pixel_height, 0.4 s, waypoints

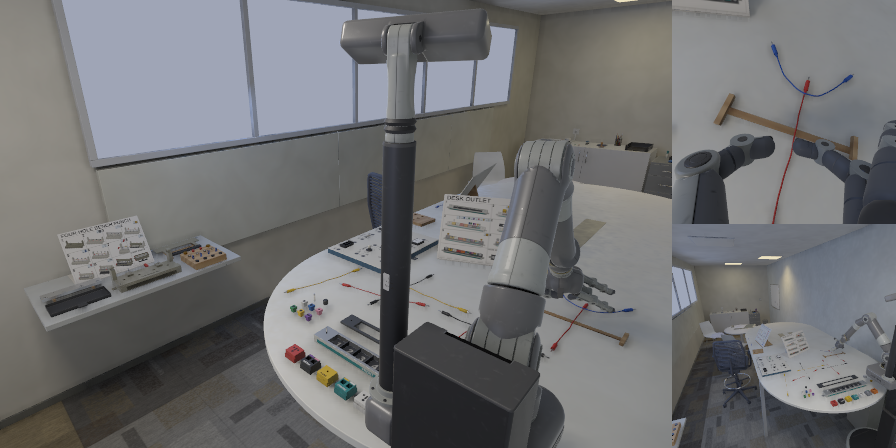R 724 697 1151, 41 80 44, 84 -15 -52, 20, tips 0 -23 158, 30 124 157, 0 21 160, -30 124 157. Base. Camera 798, -1 35 94, 100 2 0

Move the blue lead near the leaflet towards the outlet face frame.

R567276103517460498501t500500500i500499500m500500500r500500500 B500500500
